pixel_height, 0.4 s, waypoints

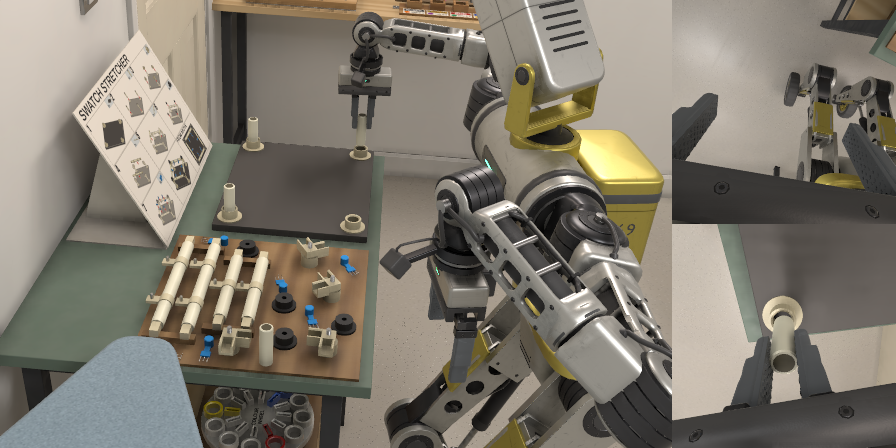R 99 821 1732, 0 100 0, -100 0 -1, 20. L 175 696 850, 0 100 0, -11 0 99, 110. Base. Camera 920, 3 53 85, 100 -5 0

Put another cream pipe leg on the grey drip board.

R361129081500500500480
